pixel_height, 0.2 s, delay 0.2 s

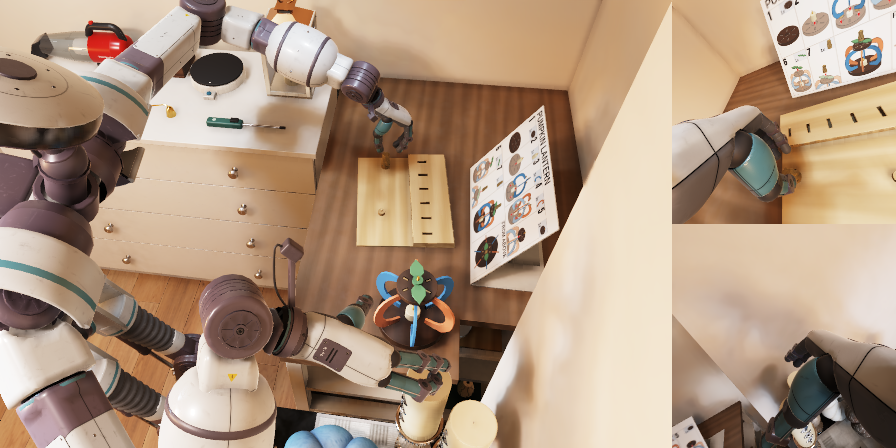R 71 727 368, 55 66 52, 67 2 -74, 119, tips 21 -14 152, 30 130 154, 6 130 155. L 125 1148 1191, -13 99 -5, -94 -14 -32, 35, tips 21 -30 153, 34 -86 154, 9 -86 155. Base. Camera 1253, -2 79 62, 100 3 0

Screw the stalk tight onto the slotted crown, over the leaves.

R399335525t500500500i500500500m500500500 L388147084500499500501t500500500i500500500m500500500 B500500500
